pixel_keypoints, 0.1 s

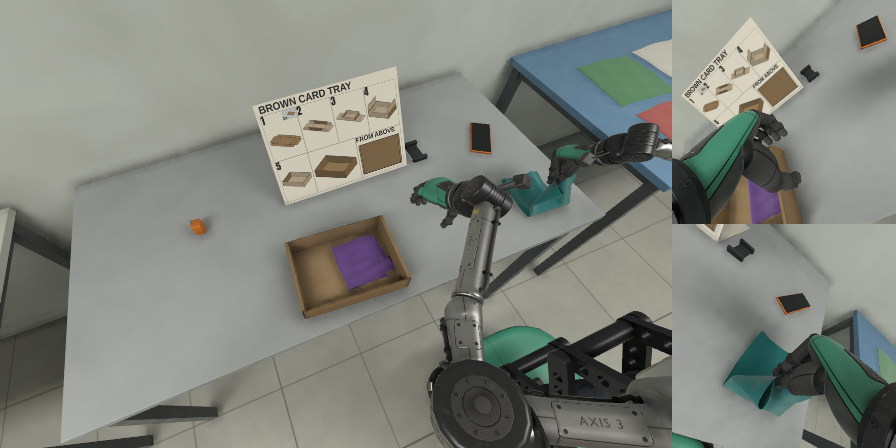R 609 -122 868, 8 61 79, -31 -73 60, 0, tips 13 39 126, 23 50 125, 1 50 127, -13 47 122, -27 49 110. L 241 -31 749, 4 52 86, 35 80 -50, 60, tips 15 -9 124, 21 -84 125, 4 -84 125, -13 -85 122, -28 -87 109. Base. Camera 1601, -4 -51 -86

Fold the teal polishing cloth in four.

R735378509717435504711428505t505533484i496484493m503490495r500501500l500501500 L612431501608501498589458503t500500500i500499500m500500500r500499500l500500500 B500500500
